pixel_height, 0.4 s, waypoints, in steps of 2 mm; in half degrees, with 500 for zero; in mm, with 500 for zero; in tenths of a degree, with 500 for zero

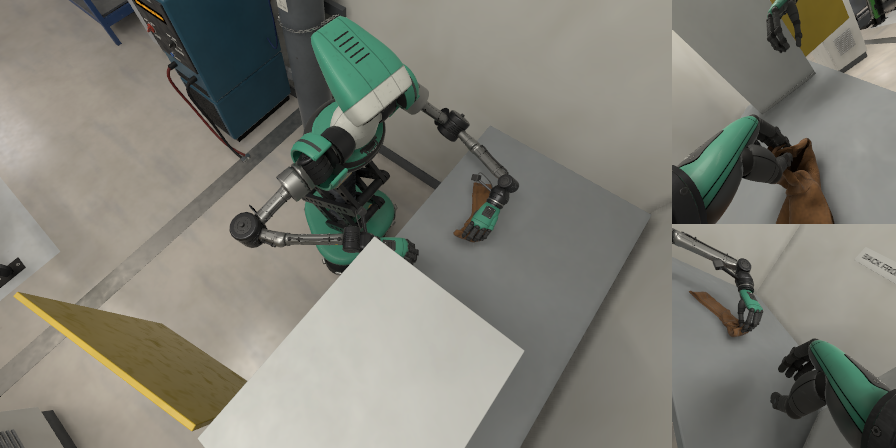R 170 1027 341, 37 93 -3, 93 -37 -6, 32, tips 15 23 124, 21 70 125, 4 70 125, -13 71 122, -27 72 109. L 432 1140 451, -21 94 -28, 56 34 75, 0, tips 18 -47 121, 23 -61 126, 4 -58 125, -13 -52 122, -28 -54 110. Base. Camera 1993, -5 91 40, 100 5 0

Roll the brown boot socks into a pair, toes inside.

R402252483500500500501t500500500i500500500m500501500r500501500l500501500 L474224427473501521501t504468479i497529487m500513494r500501500l500500500 B500500500
